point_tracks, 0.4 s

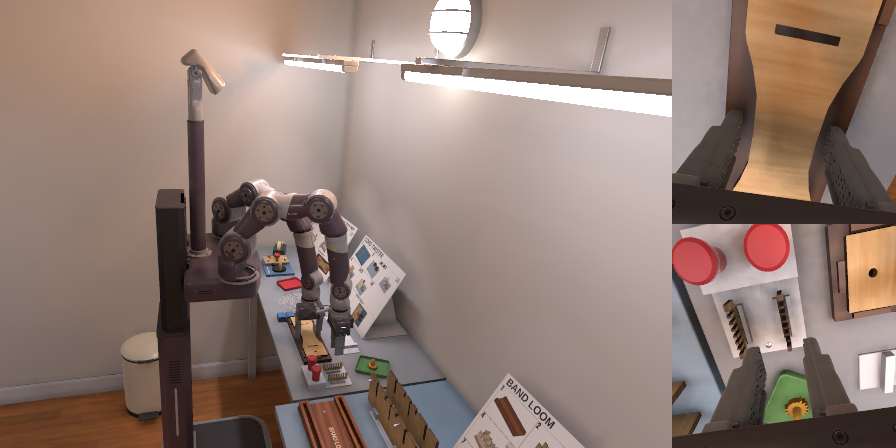R 3 411 1561, -6 94 33, -30 -33 90, 34. L -104 410 1760, -8 94 33, -95 3 -31, 68. Base. Camera 992, 7 -94 -32
0: (338.4, 315.0, 1.522)
1: (338.5, 351.4, 1.537)
2: (333.6, 342.2, 1.586)
10: (309.2, 304.3, 1.721)
11: (295.6, 333.8, 1.747)
12: (318.5, 331.5, 1.774)
base: (0.000, 0.000, 0.000)

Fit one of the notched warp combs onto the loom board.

0: (338.5, 315.0, 1.522)
1: (338.5, 351.4, 1.537)
2: (333.7, 342.3, 1.586)
10: (309.5, 298.3, 1.713)
11: (295.9, 327.9, 1.740)
12: (318.9, 325.7, 1.767)
